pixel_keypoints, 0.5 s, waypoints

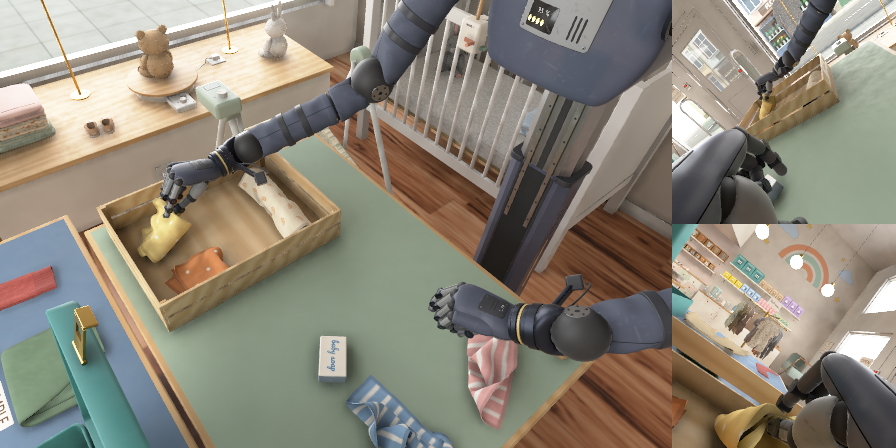R -353 -26 995, -57 79 21, -54 -17 -83, 0, tips 16 38 125, 19 53 126, 7 45 62, -10 43 56, -22 42 51. L 193 163 802, -33 48 81, 75 66 -8, 29, tips 15 -16 124, 15 -78 125, 6 -44 74, -10 -40 65, -21 -39 60. Base. Camera 1604, 3 -69 -72

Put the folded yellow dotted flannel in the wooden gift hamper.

R368413508343484509335481509t501520493i501480491m500500500r500500500l500500500 L652602500623655500599623500t500501500i500501500m500500500r500500500l500500500 B500500500
